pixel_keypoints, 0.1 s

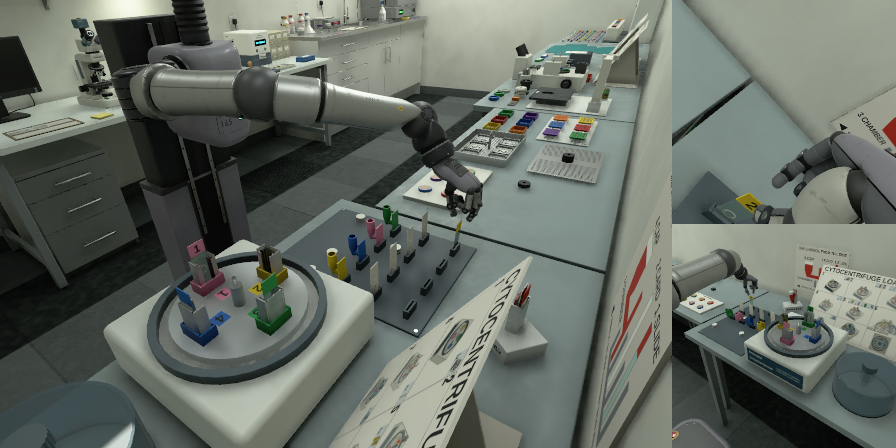R 249 -20 760, 8 86 51, 74 30 -61, 10, tips 13 23 104, 13 56 106, 5 36 62, -8 34 55. Base. Camera 489, -5 -85 -52

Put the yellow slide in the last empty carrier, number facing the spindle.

R630399501618481499629487504t500504500i500495500m500500500r500500500 B500500500
